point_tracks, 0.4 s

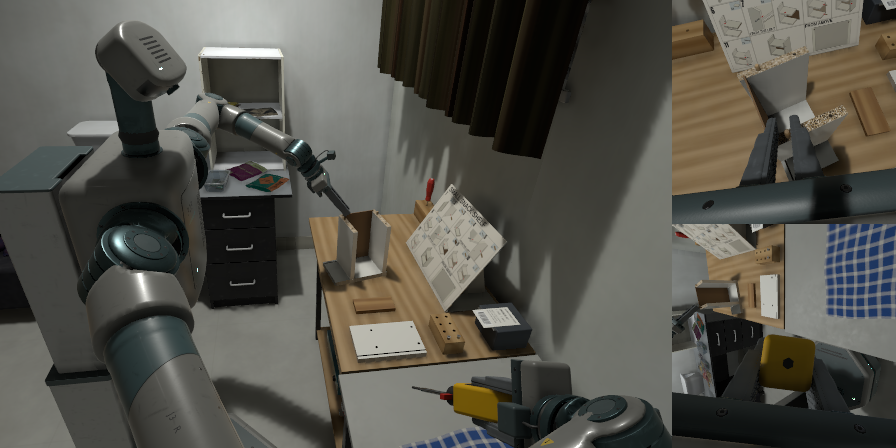R 214 257 606, -14 25 96, -6 96 -26, 42. L 32 -48 1432, 59 68 45, 8 50 -86, 16. Base. Camera 909, 4 -87 -50
0: (530.8, 416.6, 0.491)
1: (481.4, 377.7, 0.614)
2: (482.6, 423.3, 0.598)
10: (323.4, 184.0, 1.378)
11: (344.9, 211.6, 1.416)
12: (343.8, 206.6, 1.447)
base: (0.000, 0.000, 0.000)

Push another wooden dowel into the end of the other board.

0: (531.3, 416.4, 0.491)
1: (481.8, 381.1, 0.613)
2: (482.8, 419.4, 0.599)
10: (336.8, 176.6, 1.367)
11: (344.3, 210.6, 1.412)
12: (343.3, 205.7, 1.443)
